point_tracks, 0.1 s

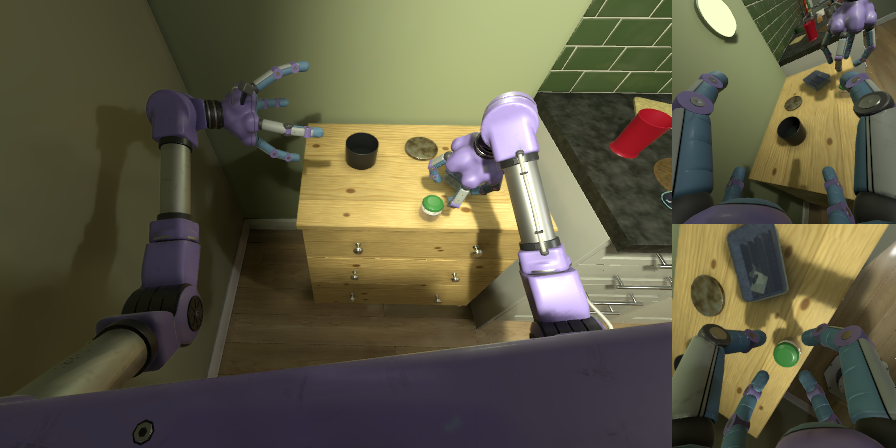R 321 -107 786, 4 28 96, -37 90 -25, 75, tips 0 -48 179, 47 0 179, 0 47 179, -47 0 179. L -94 -266 731, 88 -15 46, 46 58 -68, 195, tips 0 110 179, 110 0 179, 0 -110 179, -110 0 179. Camera 737, 0 -56 -83
0: (474.3, 160.7, 0.671)
1: (460.6, 167.4, 0.798)
2: (451.1, 198.4, 0.774)
3: (0.000, -0.048, 0.179)
4: (0.047, 0.000, 0.179)
5: (0.000, 0.047, 0.179)
6: (-0.047, 0.000, 0.179)
10: (247.6, 114.2, 0.676)
11: (314.6, 131.1, 0.659)
12: (282.1, 101.8, 0.804)
13: (0.000, 0.110, 0.179)
14: (0.110, 0.000, 0.179)
15: (0.000, -0.110, 0.179)
16: (-0.110, 0.000, 0.179)

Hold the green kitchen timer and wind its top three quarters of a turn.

0: (458.0, 161.5, 0.696)
1: (444.0, 172.1, 0.824)
2: (439.4, 201.9, 0.789)
3: (0.000, -0.047, 0.179)
4: (0.048, 0.000, 0.179)
5: (0.000, 0.048, 0.179)
6: (-0.048, 0.000, 0.179)
10: (247.5, 114.2, 0.676)
11: (314.5, 131.1, 0.658)
12: (282.2, 101.8, 0.804)
